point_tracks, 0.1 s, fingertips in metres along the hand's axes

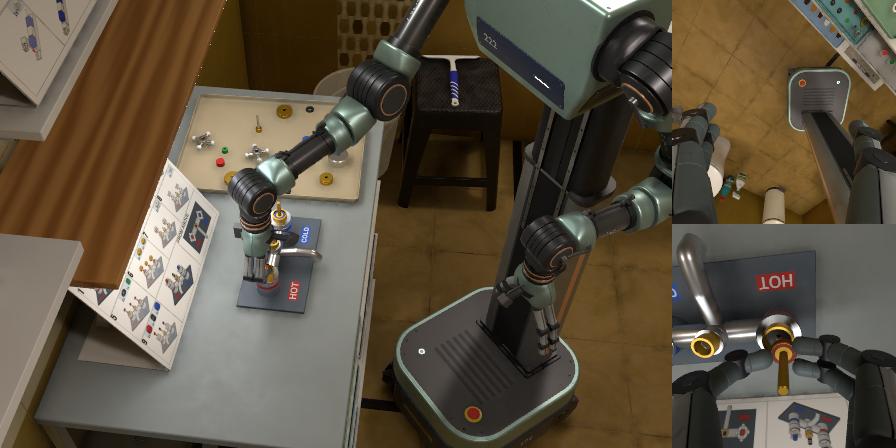R -153 93 1643, 1 65 76, -17 75 -64, 16, tips 0 -18 130, 12 15 131, -12 15 131. L 359 180 1523, 0 63 77, -48 -68 56, 126, tips 0 75 145, 12 -74 147, -12 -74 147. Base. Camera 2244, -1 -65 -76
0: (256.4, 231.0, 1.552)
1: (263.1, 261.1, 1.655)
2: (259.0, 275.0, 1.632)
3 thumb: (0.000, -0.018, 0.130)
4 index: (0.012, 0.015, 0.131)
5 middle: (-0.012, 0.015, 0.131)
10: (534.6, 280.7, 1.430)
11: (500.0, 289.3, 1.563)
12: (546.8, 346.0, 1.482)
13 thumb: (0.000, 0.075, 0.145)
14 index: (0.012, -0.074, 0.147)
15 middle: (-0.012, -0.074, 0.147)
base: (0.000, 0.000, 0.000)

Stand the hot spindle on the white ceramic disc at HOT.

0: (257.0, 230.7, 1.552)
1: (262.9, 263.6, 1.651)
2: (260.4, 271.9, 1.637)
3 thumb: (0.000, -0.013, 0.127)
4 index: (0.012, 0.011, 0.128)
5 middle: (-0.012, 0.011, 0.129)
10: (534.7, 280.6, 1.430)
11: (500.0, 289.3, 1.563)
12: (546.8, 346.0, 1.482)
